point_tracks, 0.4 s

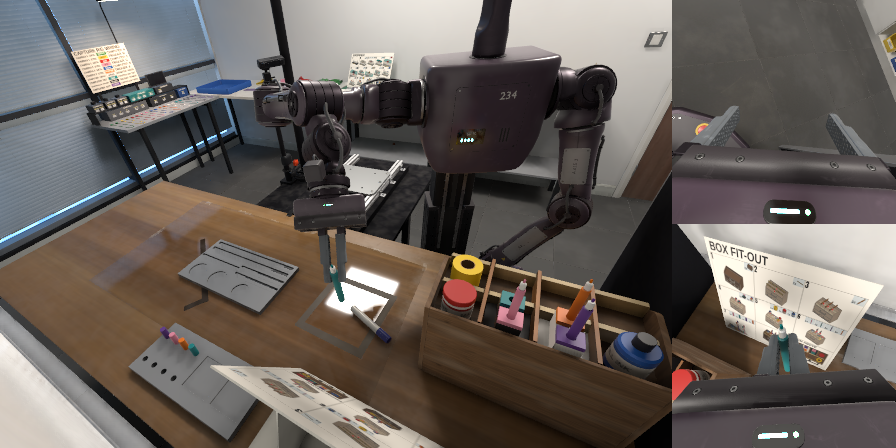R -2 79 481, 7 99 -13, -99 8 11, 11. L 714 218 1203, 75 44 50, 50 13 -86, 110. Base. Camera 1576, -10 -80 -60
0: (328.7, 198.4, 0.496)
1: (343.7, 272.8, 0.479)
2: (324.3, 274.1, 0.483)
10: (502.8, 267.5, 1.143)
11: (534.8, 283.7, 1.147)
12: (501.4, 274.1, 1.259)
base: (0.000, 0.000, 0.000)

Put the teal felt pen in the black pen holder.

0: (383.0, 190.0, 0.488)
1: (408.3, 262.9, 0.467)
2: (395.5, 265.7, 0.466)
10: (502.7, 267.5, 1.143)
11: (534.8, 283.6, 1.148)
12: (501.3, 274.1, 1.259)
